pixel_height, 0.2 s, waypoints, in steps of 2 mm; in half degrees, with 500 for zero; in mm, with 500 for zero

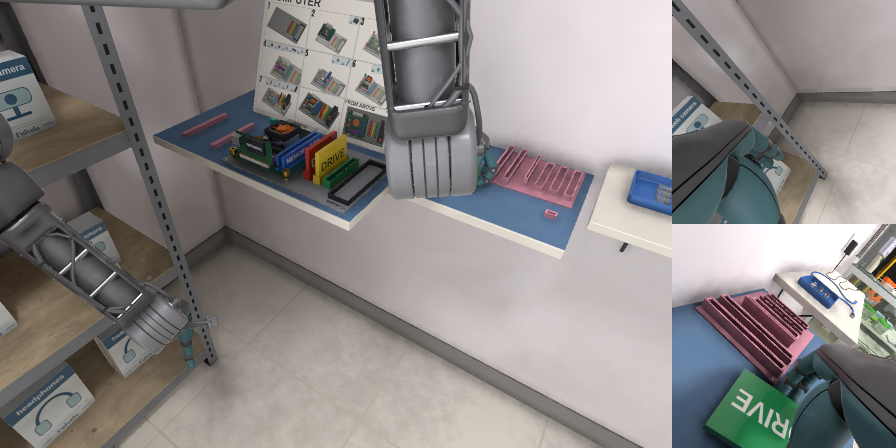R 265 469 723, 0 100 0, 92 0 -39, 65, tips 15 6 125, 23 86 125, 7 86 125, -10 40 62. L -307 732 498, 0 100 -1, 34 -1 -94, 96, tips 15 12 123, 21 -106 124, 4 -106 125, -13 -107 122. Camera 1364, 0 64 77, 100 0 0

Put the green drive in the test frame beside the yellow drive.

R462168454500500500485t501518499i499490500m500490499r500500497 L187339316
